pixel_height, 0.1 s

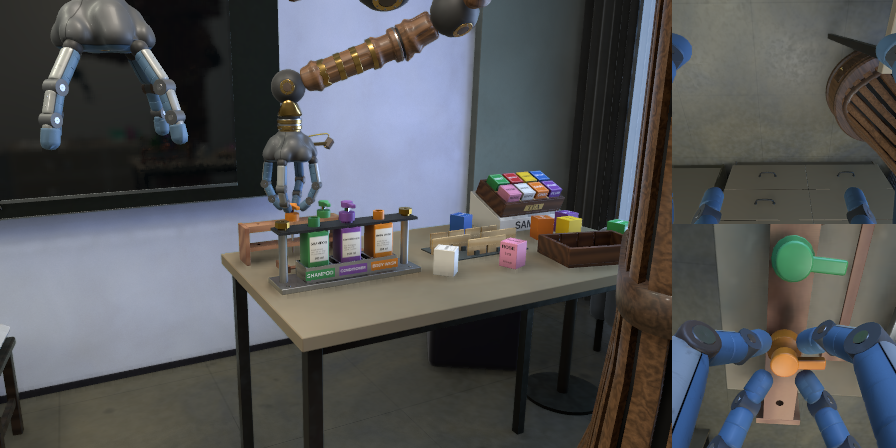R -112 282 1375, 0 100 0, -26 0 -96, 38, tips 0 -29 179, 29 0 179, 0 29 179, -29 0 179. L -317 58 807, 0 100 0, 34 0 94, 195, tips 0 110 179, 110 0 179, 0 -110 179, -110 0 179. Base. Camera 418, 0 24 97, 100 0 0

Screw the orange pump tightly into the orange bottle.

R291203136500500500499t500502500i498500500m500498500r502500500 L112129360500500500500 B500500500
